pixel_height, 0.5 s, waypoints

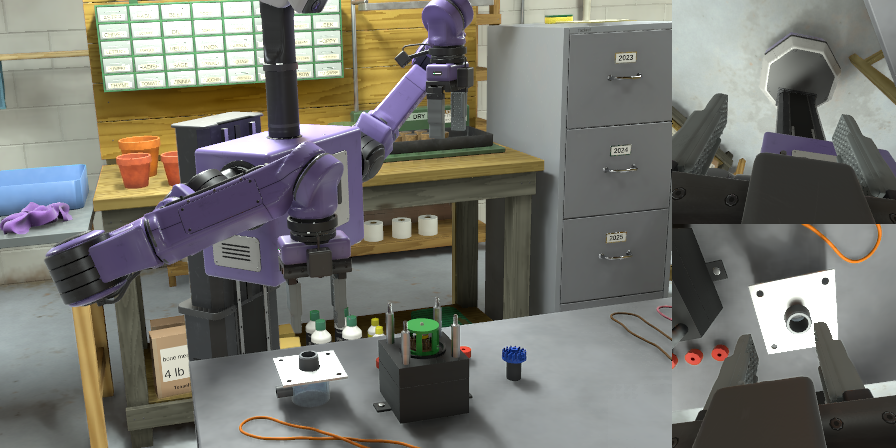R -43 425 1055, 0 100 0, -98 0 -22, 51. L 205 228 1513, 0 100 0, -51 0 -86, 94. Base. Camera 550, -1 26 97, 100 4 0

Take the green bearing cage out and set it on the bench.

R399289171500500499507 L447127322 B500500500
